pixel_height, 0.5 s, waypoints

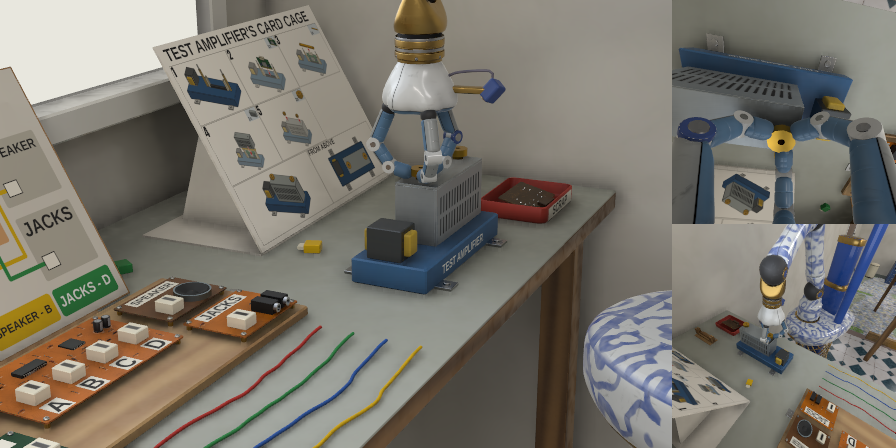R 96 391 1331, 1 100 0, -75 0 -66, 19, tips 0 -20 131, 14 7 131, -15 8 131. Camera 503, -1 32 95, 100 2 0

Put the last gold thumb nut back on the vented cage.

R417178112501639501485t500507496i492495495m507493495
